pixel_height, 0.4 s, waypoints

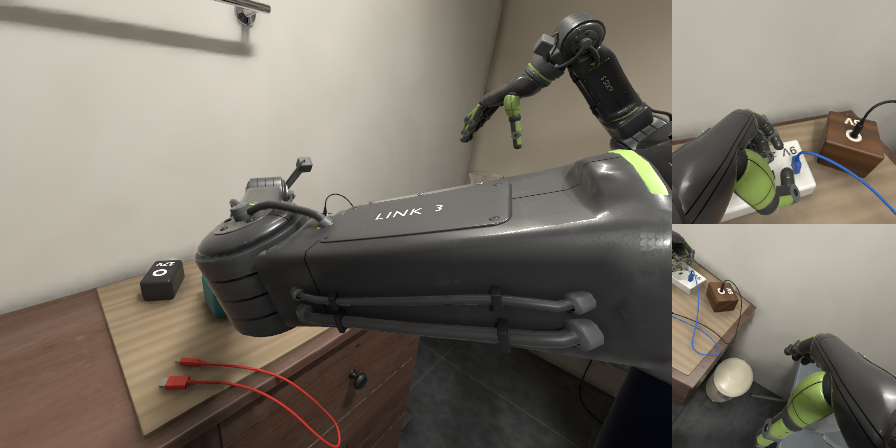R 352 64 707, 0 100 0, -67 0 74, 96, tips 15 -12 123, 21 106 124, 4 106 125, -13 107 122, -28 104 102. L -92 298 679, 43 78 46, 70 4 -72, 14, tips 17 -27 106, 17 -68 108, 6 -43 74, -10 -41 65, -21 -39 58. Base. Camera 378, 2 38 93, 100 -5 0

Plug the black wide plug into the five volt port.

R489139314500500500500 L293227098483495515501t500501501i501500500m501500499r500501501l501500500 B500500500
